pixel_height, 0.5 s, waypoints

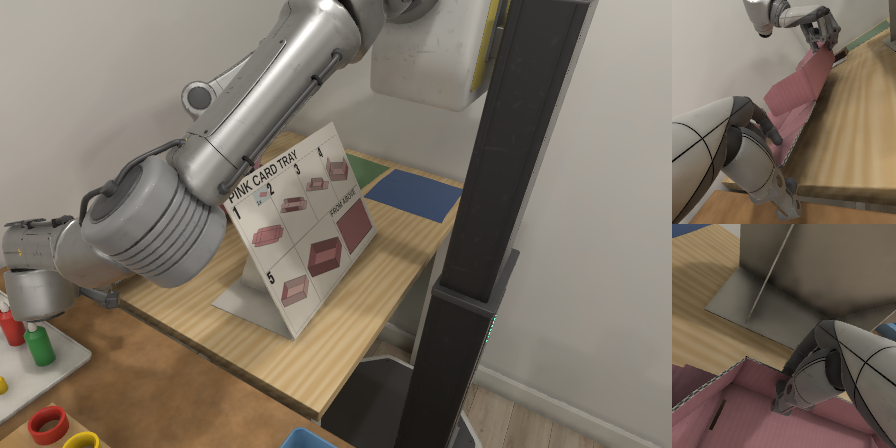R -199 541 946, -7 99 9, 78 11 -61, 0, tips 19 44 122, 19 58 123, 7 49 67, -11 47 60. L -385 597 678, -1 90 44, 4 44 -90, 30, tips 14 -18 122, 17 -83 124, 7 -47 81, -11 -43 72. Base. Camera 630, 4 54 84, 100 -7 0

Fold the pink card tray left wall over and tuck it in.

R236194089t501512494i502488494m500500500r500499500 L121273032500500500501t500500500m500500500r500500500 B500500500
